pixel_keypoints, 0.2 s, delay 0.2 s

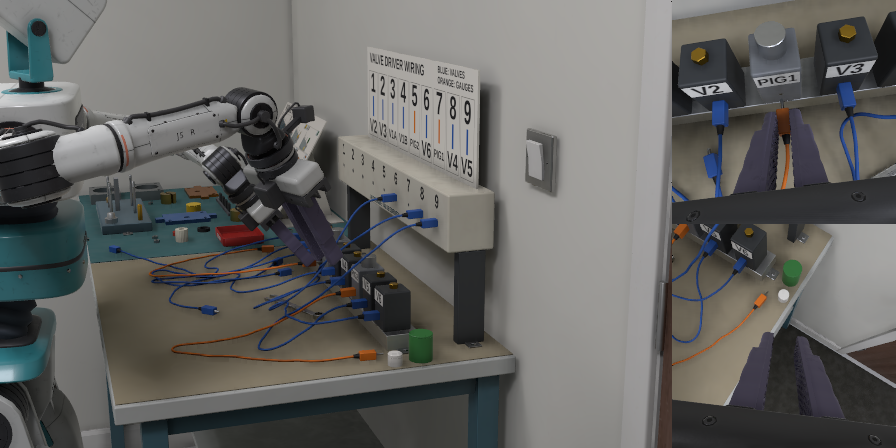R -15 42 1499, 40 75 52, 64 18 -75, 23. L -62 68 2040, 62 70 35, 27 23 -93, 13. Base. Camera 626, -2 -97 -24

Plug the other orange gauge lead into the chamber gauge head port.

L433488500473550504470546498 B500500500
